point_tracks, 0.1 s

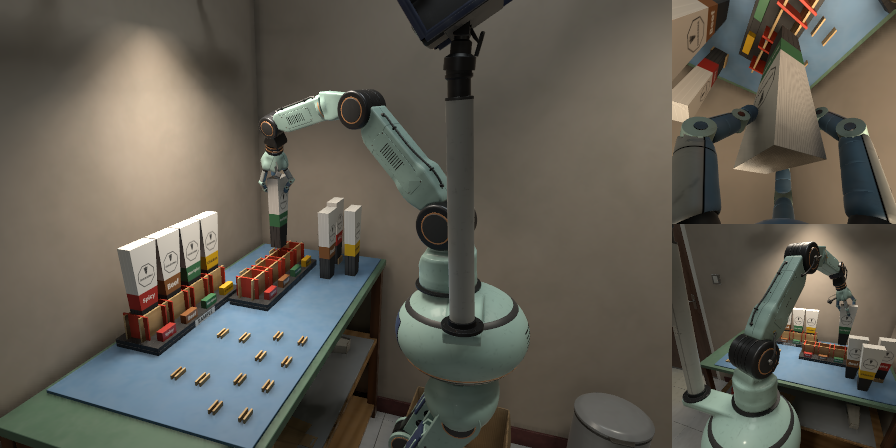R -218 -134 1597, -8 73 68, -95 -26 16, 46, tips 0 -41 146, 24 12 145, -22 11 145. Base. Camera 693, 1 -96 -29
0: (273.6, 157.4, 1.516)
1: (282.5, 187.6, 1.592)
2: (265.2, 183.1, 1.603)
3: (0.000, -0.041, 0.146)
4: (0.024, 0.012, 0.145)
5: (-0.022, 0.011, 0.145)
base: (0.000, 0.000, 0.000)

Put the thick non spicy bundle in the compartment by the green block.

0: (272.7, 160.0, 1.511)
1: (280.1, 189.7, 1.588)
2: (266.8, 186.3, 1.597)
3: (0.000, -0.027, 0.143)
4: (0.019, 0.002, 0.142)
5: (-0.022, 0.006, 0.143)
